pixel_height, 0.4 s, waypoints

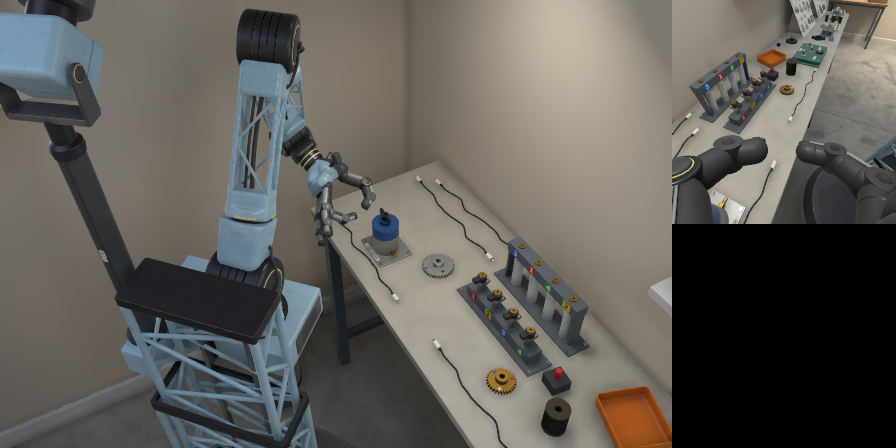R -22 1217 1286, 64 50 -58, -68 2 -73, 28, tips 0 -29 157, 30 124 157, 0 22 160, -30 124 157. Base. Camera 1523, -5 70 72, 100 7 0

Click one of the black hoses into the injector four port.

R390244244535522521500t500502500i500501500m500502501r500501500 B501500500
